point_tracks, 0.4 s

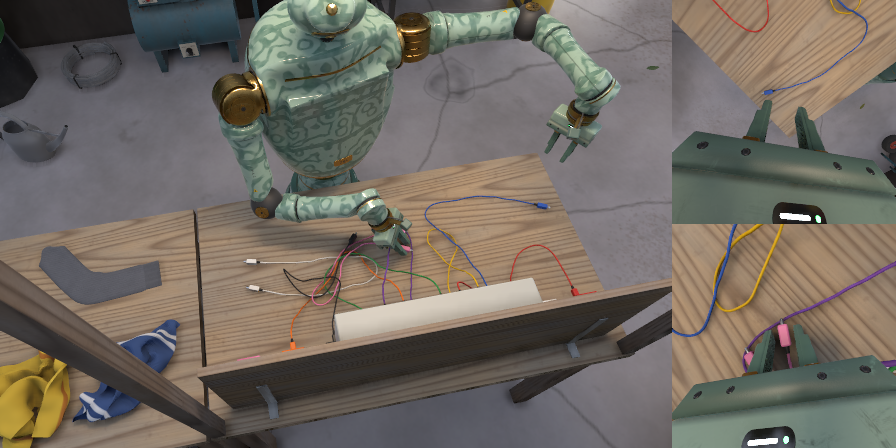R 199 66 1455, 54 56 63, -31 83 -47, 28. L 579 -187 1303, -9 59 80, -74 -58 35, 34. Base. Camera 1320, -1 -49 -87
0: (383.3, 222.5, 1.379)
1: (404.9, 238.7, 1.466)
2: (400.9, 252.5, 1.443)
10: (577.6, 117.0, 1.207)
11: (546.6, 146.5, 1.313)
12: (564.9, 157.3, 1.294)
base: (0.000, 0.000, 0.000)

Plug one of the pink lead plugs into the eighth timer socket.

0: (383.1, 223.1, 1.382)
1: (404.7, 239.2, 1.468)
2: (400.7, 253.0, 1.446)
10: (577.6, 116.9, 1.207)
11: (546.6, 146.4, 1.313)
12: (564.9, 157.2, 1.294)
